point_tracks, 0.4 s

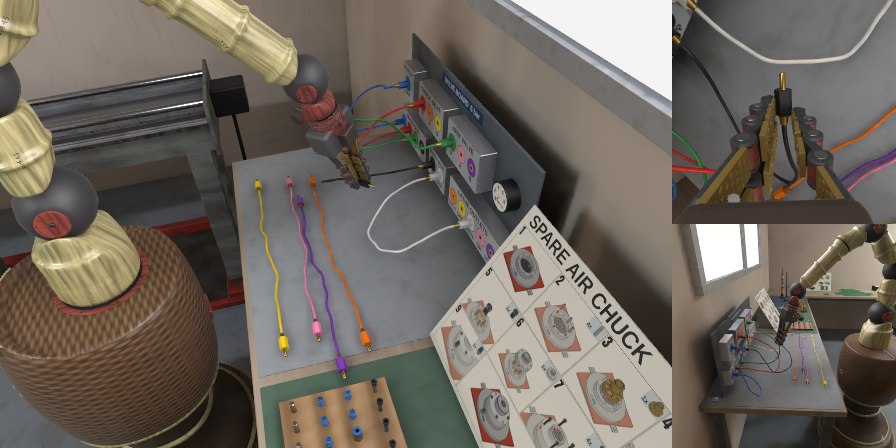R 43 -100 1048, 34 53 78, -51 80 -32, 14. Base. Camera 1506, -9 -74 -66
0: (335.9, 139.3, 0.955)
1: (359.0, 170.2, 1.053)
2: (351.1, 182.3, 1.043)
base: (0.000, 0.000, 0.000)

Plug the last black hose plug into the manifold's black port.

0: (355.1, 128.2, 0.974)
1: (369.3, 158.3, 1.080)
2: (367.3, 165.9, 1.072)
